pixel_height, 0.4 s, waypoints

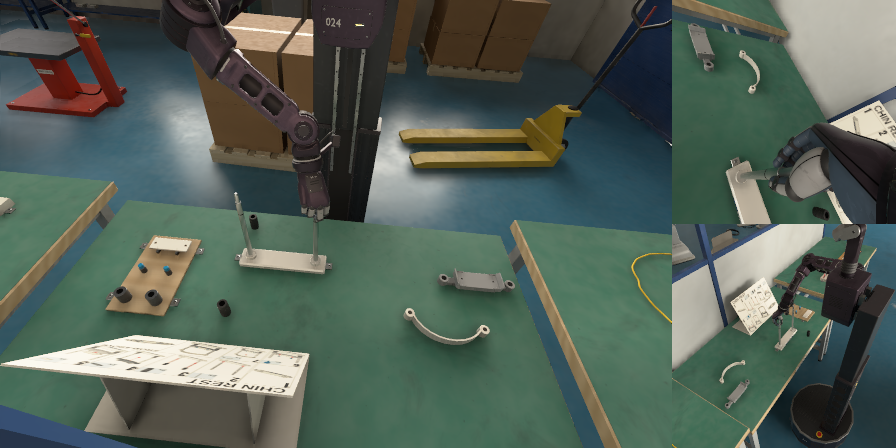R -18 511 516, -10 97 24, 38 26 -89, 9, tips 13 28 105, 19 49 105, 5 50 106, -8 34 55, -18 33 50. Base. Camera 741, 4 73 68, 100 -6 0

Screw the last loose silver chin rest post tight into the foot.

R316210230500500500491t503523490i499490496m499486493r499500496l501501497 B500500500
